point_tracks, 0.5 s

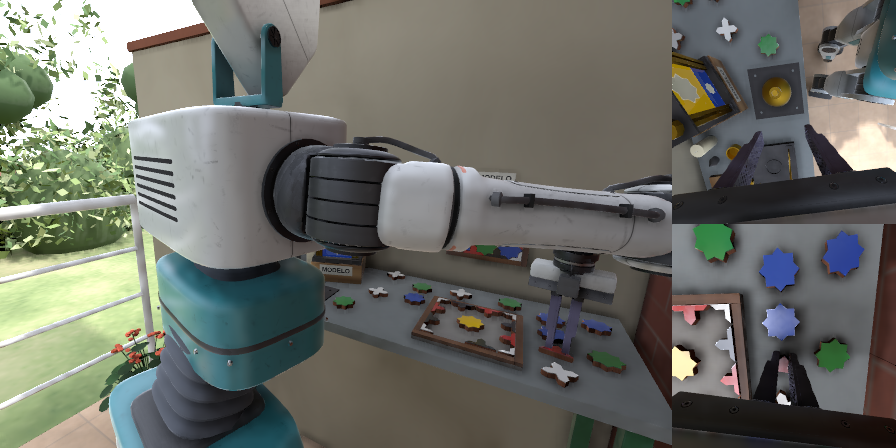R 446 244 646, -2 97 22, 77 16 -62, 15. L -153 5 873, -2 98 22, -48 18 -86, 70. Base. Camera 390, 2 -98 -22
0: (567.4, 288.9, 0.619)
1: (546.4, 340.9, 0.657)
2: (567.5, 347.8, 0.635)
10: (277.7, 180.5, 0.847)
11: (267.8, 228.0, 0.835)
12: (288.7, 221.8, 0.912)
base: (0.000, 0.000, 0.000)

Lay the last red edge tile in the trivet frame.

0: (562.5, 275.0, 0.616)
1: (546.1, 329.4, 0.649)
2: (558.1, 333.1, 0.637)
10: (277.8, 180.5, 0.847)
11: (267.9, 228.0, 0.835)
12: (288.7, 221.8, 0.912)
